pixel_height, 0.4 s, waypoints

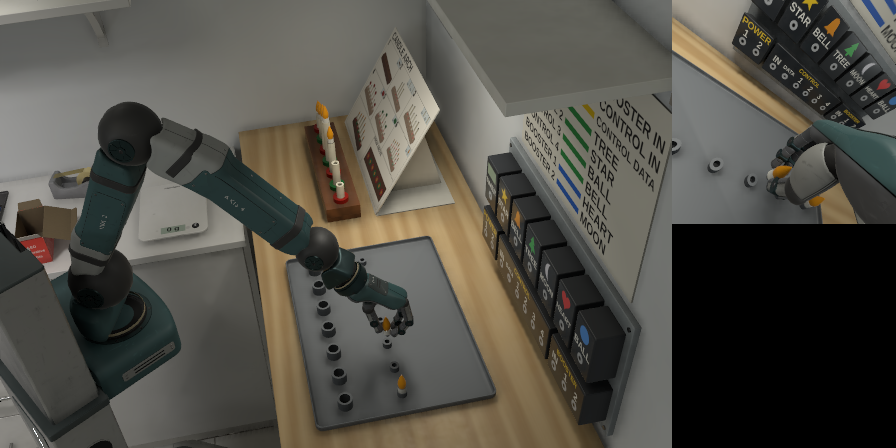R 18 1059 966, 0 100 0, 99 0 -10, 12, tips 15 31 125, 24 57 126, 6 59 125. Base. Camera 1131, -5 64 77, 100 7 0

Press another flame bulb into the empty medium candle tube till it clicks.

R374278102500478500495t500503500i500499500m500498500 B500500500
